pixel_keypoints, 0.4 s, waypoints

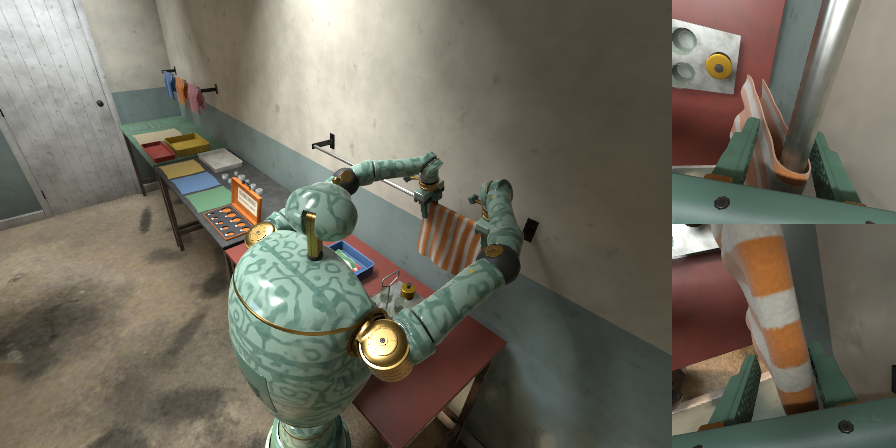R 503 61 1113, 21 71 68, 75 -56 35, 45. L 351 -50 1275, 20 70 69, 75 -56 35, 45. Base. Camera 1084, 2 -84 -55

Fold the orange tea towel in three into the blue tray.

R655487500645535500657518500 L591442500 B500500500
